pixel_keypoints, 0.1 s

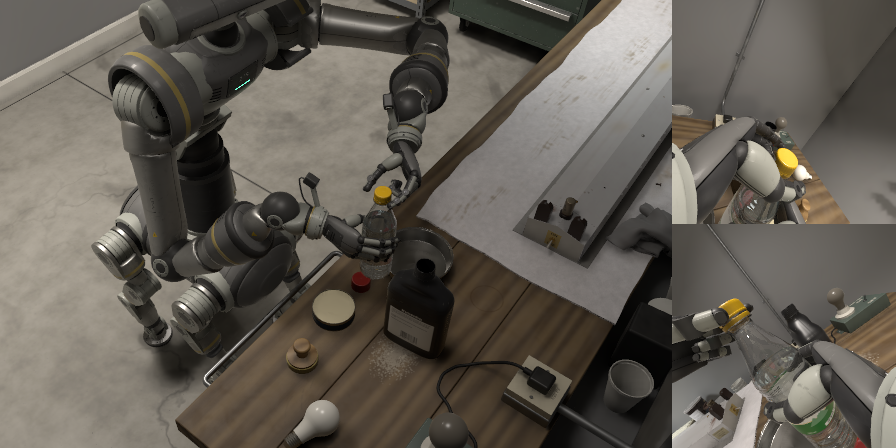R 93 10 1282, 90 -13 40, 38 69 -61, 46, tips 13 14 105, 18 73 106, 3 71 105, -10 74 102, -23 81 89. L 79 -51 1201, -69 69 -22, -69 -54 49, 29, tips 13 -11 104, 12 -68 106, 5 -37 63, -9 -34 55, -18 -33 50. Camera 1106, 1 -68 -73

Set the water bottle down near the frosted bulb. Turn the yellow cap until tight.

R491519499543492496554520503t504527494i500484499m500494499r500496499l500499500 L581381505535448496555463501t500500500i501499500m500502498r500500500l500500499
